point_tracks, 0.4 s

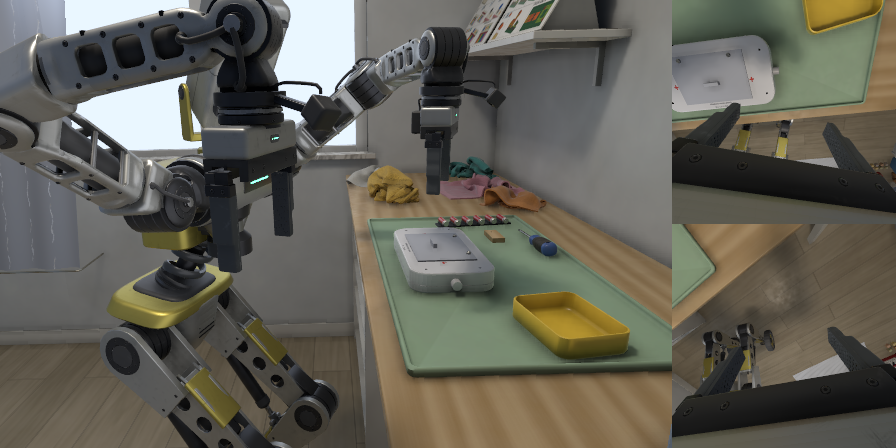R -80 17 528, 2 96 27, -32 26 -91, 110. L 171 -74 841, 2 96 27, -32 26 -91, 110. Base. Camera 383, -2 -96 -27
0: (250.8, 123.1, 0.496)
1: (284.1, 223.2, 0.587)
2: (226.1, 259.8, 0.469)
10: (440.0, 105.3, 0.809)
11: (431.9, 186.5, 0.782)
12: (442.5, 172.3, 0.901)
base: (0.000, 0.000, 0.000)

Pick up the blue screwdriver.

0: (250.0, 122.7, 0.496)
1: (283.7, 222.7, 0.587)
2: (225.7, 259.2, 0.469)
10: (439.8, 105.1, 0.809)
11: (431.7, 186.5, 0.782)
12: (442.4, 172.2, 0.900)
base: (0.059, 0.006, 0.197)
